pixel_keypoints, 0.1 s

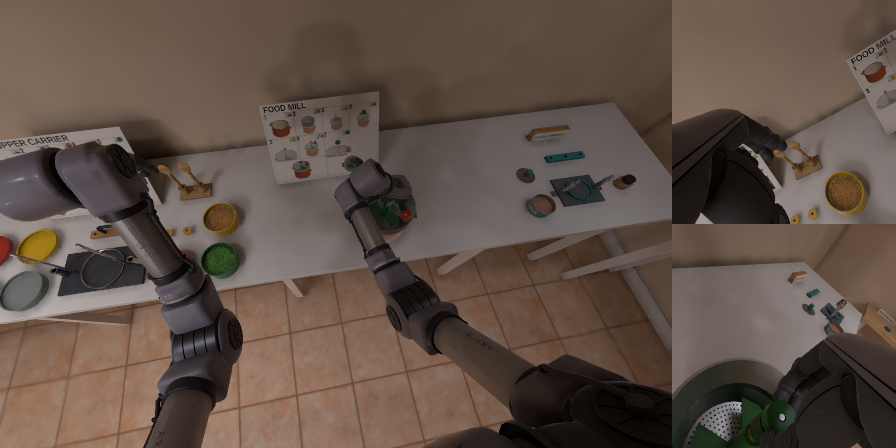R 171 -86 846, -1 38 92, 93 -35 15, 24, tips 16 27 124, 22 66 125, 5 65 124, -12 43 56, -28 40 51. L -374 -62 538, 0 40 92, 35 86 -38, 96, tips 15 12 123, 26 -105 124, 5 -106 125, -16 -106 122, -40 -102 103. Base. Camera 930, 0 -40 -92

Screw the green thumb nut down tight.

R561428499548461501557457498t501521494i499489497m500493498r500500500l500500500 L268397500
